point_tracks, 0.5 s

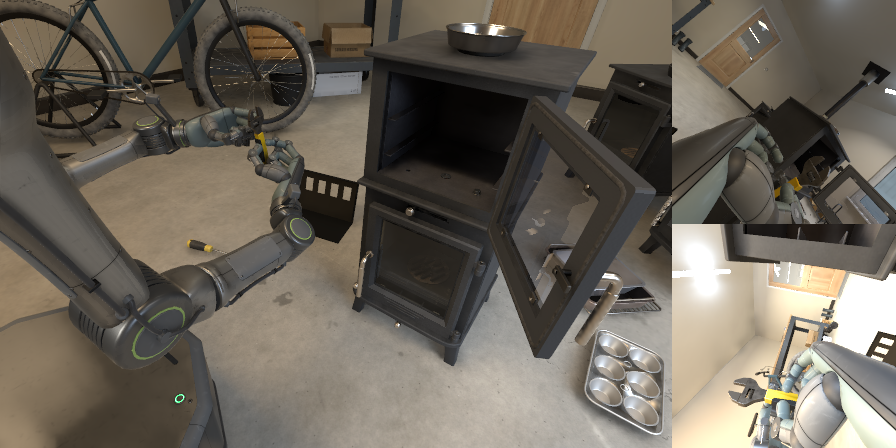R -171 -183 818, -71 -68 15, 59 -47 66, 5, tips 20 39 128, 22 70 130, 7 53 75, -12 51 67, -26 50 60. L -192 -209 819, 81 37 -46, -59 58 -57, 19, tips 20 -30 128, 20 -82 130, 7 -51 88, -12 -48 78, -26 -47 71. Camera 921, 3 -81 -59
0: (296.1, 177.1, 0.800)
1: (254.9, 143.3, 0.810)
2: (262.9, 139.8, 0.826)
3: (0.020, 0.039, 0.128)
4: (0.022, 0.070, 0.130)
5: (0.007, 0.053, 0.075)
6: (-0.012, 0.051, 0.067)
7: (-0.026, 0.050, 0.060)
10: (214.5, 117.4, 0.874)
11: (243.2, 133.9, 0.808)
12: (255.8, 126.3, 0.830)
13: (0.020, -0.030, 0.128)
14: (0.020, -0.082, 0.130)
15: (0.007, -0.051, 0.088)
16: (-0.012, -0.048, 0.078)
17: (-0.026, -0.047, 0.071)

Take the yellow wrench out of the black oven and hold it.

0: (296.1, 177.0, 0.799)
1: (255.6, 142.9, 0.811)
2: (262.1, 140.0, 0.824)
3: (0.024, 0.063, 0.114)
4: (0.027, 0.046, 0.112)
7: (-0.025, 0.049, 0.061)
10: (224.9, 121.3, 0.857)
11: (255.2, 138.7, 0.791)
12: (267.7, 130.3, 0.812)
14: (0.020, -0.082, 0.129)
17: (-0.026, -0.047, 0.070)
